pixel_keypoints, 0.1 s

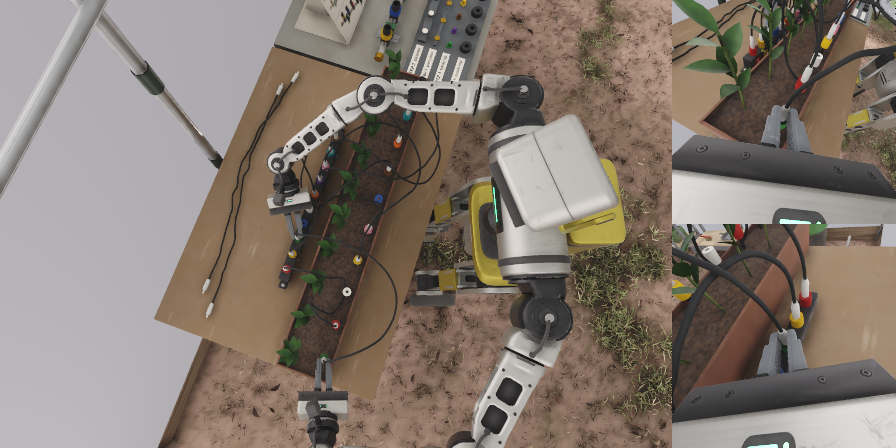R -109 27 1075, 15 91 39, -98 18 -4, 11. L -30 342 942, -1 -70 71, 100 0 1, 10. Base. Camera 1135, 0 -20 -98

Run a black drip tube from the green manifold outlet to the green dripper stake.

R451452498463511498457513498 L486786497491708497483708497 B500500500
